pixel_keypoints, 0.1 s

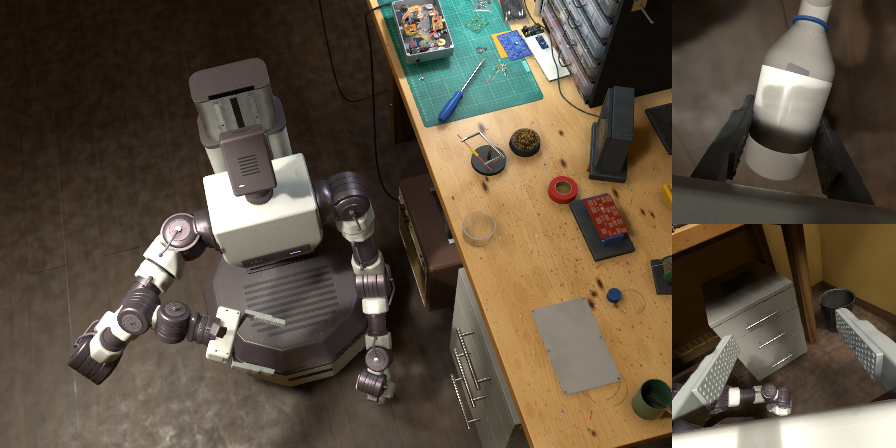R -136 270 1755, 96 25 10, -18 87 -47, 104. L 136 523 2515, 14 30 94, 96 20 -21, 53. Camera 2459, -8 -50 -86

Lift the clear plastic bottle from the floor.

R385662500443643500432721500 L538740500556751499528741501
